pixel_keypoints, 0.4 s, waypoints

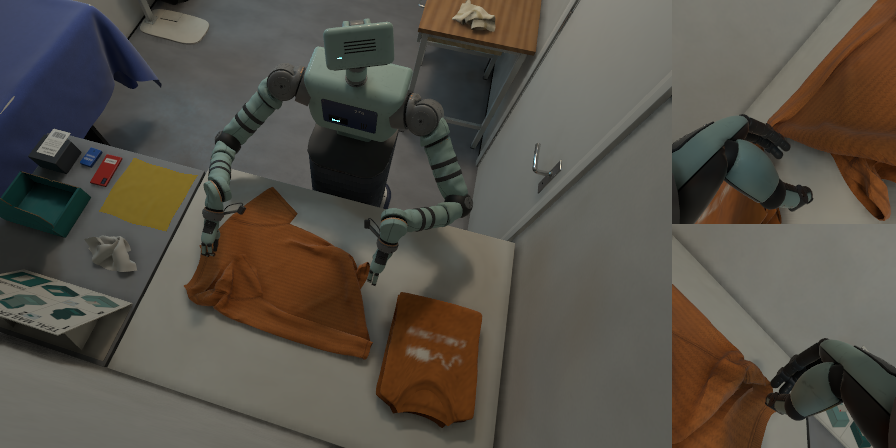R -396 88 1260, -10 67 74, -28 69 -66, 6, tips 13 30 104, 18 48 105, 3 48 105. L 122 154 1253, -2 44 90, 31 -85 43, 46, tips 13 -10 105, 18 -68 105, 3 -68 105. Base. Camera 1315, 1 -42 -91

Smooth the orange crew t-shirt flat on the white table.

R365519496372551497367562491t500501500i500501500m500501500 L537546522537550522531581520t500500500i500499500m500500500 B500500500
